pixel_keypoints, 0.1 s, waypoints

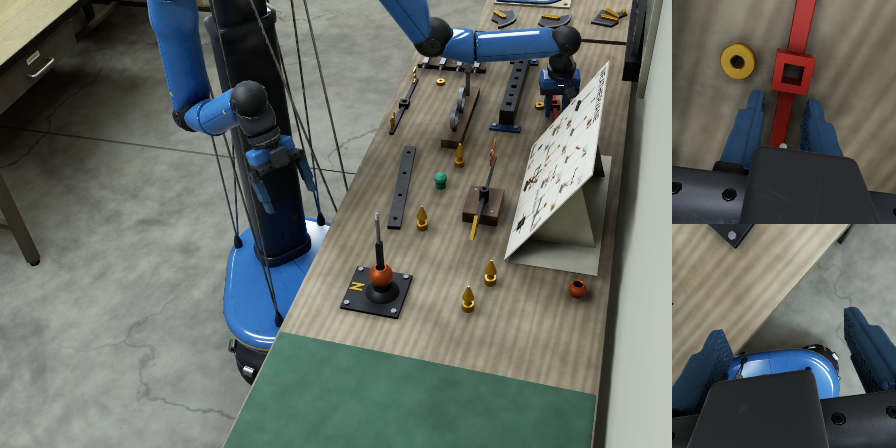R -98 -58 1666, 35 87 34, -82 46 -33, 94. L 580 -300 2069, 11 64 76, 99 1 -15, 33. Base. Camera 1214, -9 -74 -66

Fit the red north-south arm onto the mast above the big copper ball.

R432381500 L723282494727331498707332498 B500500500
